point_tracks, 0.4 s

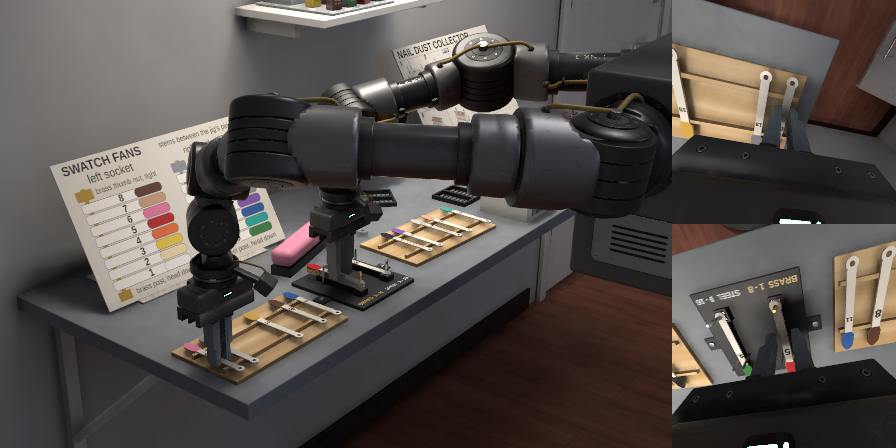R 8 79 1680, 0 93 38, -62 30 -72, 21. L -173 193 1440, 0 93 37, -63 29 -72, 9. Base. Camera 743, 0 -93 -37
0: (339.3, 203.6, 1.634)
1: (346.7, 264.7, 1.695)
2: (331.9, 272.7, 1.665)
10: (214.4, 279.8, 1.395)
11: (210.9, 357.4, 1.430)
12: (225.1, 349.6, 1.451)
base: (0.000, 0.000, 0.000)

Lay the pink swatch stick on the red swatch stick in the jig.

0: (350.7, 181.6, 1.643)
1: (357.8, 243.2, 1.704)
2: (343.1, 250.7, 1.674)
10: (224.8, 247.3, 1.399)
11: (223.2, 324.2, 1.436)
12: (232.9, 319.2, 1.451)
